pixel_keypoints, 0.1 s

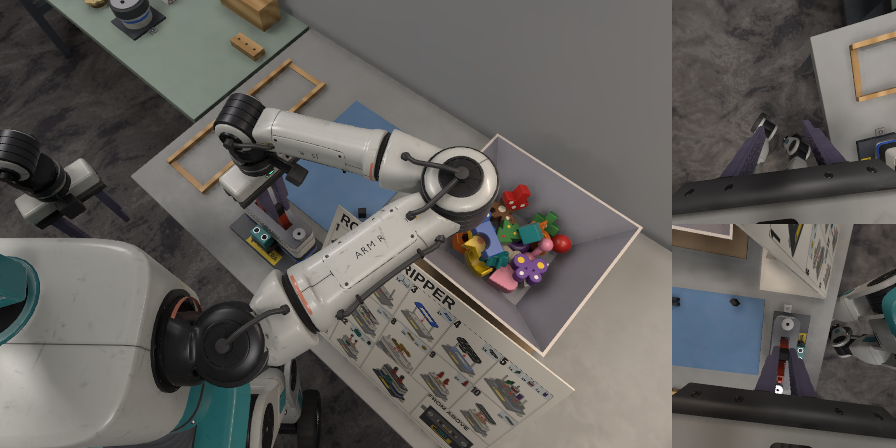R -111 -30 836, 7 42 90, -69 68 -26, 17. L -468 6 896, 7 42 90, 76 -61 23, 70. Base. Camera 900, -7 -42 -90

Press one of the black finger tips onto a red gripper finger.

R428425497445469494437480500 L235461500289483500251524500 B500500500
